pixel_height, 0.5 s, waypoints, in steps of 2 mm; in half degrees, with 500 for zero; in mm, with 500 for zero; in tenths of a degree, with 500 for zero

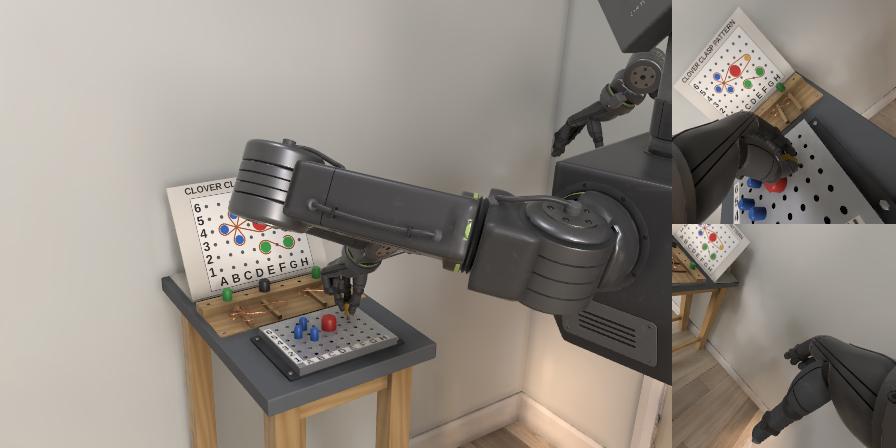R 478 345 1289, 0 100 0, -67 0 74, 81, tips 13 -10 103, 18 89 104, 3 90 105, -11 90 102, -24 88 86. L 26 546 1043, 0 100 0, 53 0 -85, 4, tips 13 -32 105, 20 -48 105, 5 -49 105, -8 -35 48, -18 -35 43. Base. Camera 1378, 0 35 94, 100 -1 0

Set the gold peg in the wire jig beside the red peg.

R578155517500500500500 L349309412500500500496t501489496i499506498m500506497r500501501l500500500 B500499500
